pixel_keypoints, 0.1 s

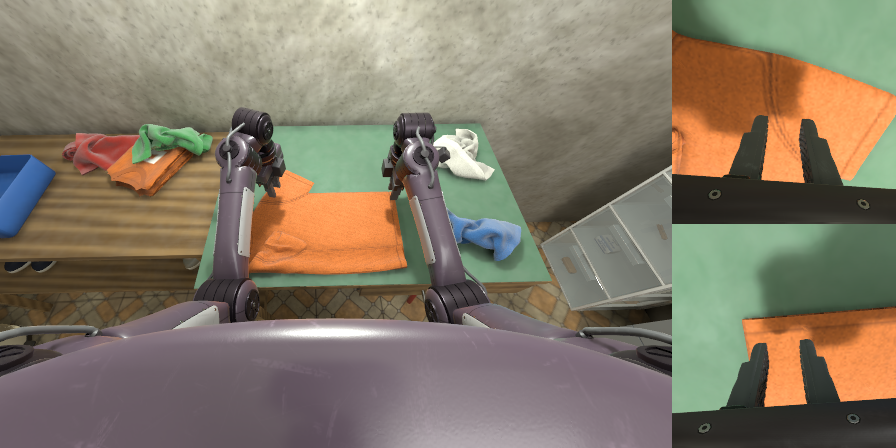R 161 -92 704, 0 50 87, 3 87 -50, 25. L -174 -100 706, 0 50 87, 24 -84 48, 25. Base. Head 0 60. Camera 622, 0 -50 -87

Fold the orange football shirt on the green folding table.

R565402510554438509556457509 L430388530442427524437443526 B500500500
